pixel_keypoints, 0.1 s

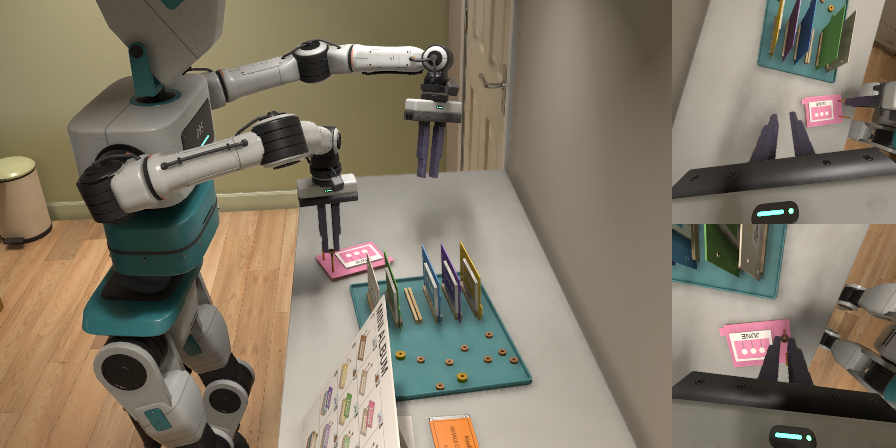R -12 49 1689, 6 87 48, -99 12 -10, 14. L 214 -121 1719, -7 98 19, -89 3 -45, 22. Base. Camera 1761, -6 -87 -49

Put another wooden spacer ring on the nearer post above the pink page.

R491464501498532501490534502 L595344500582421500597422500 B500500500
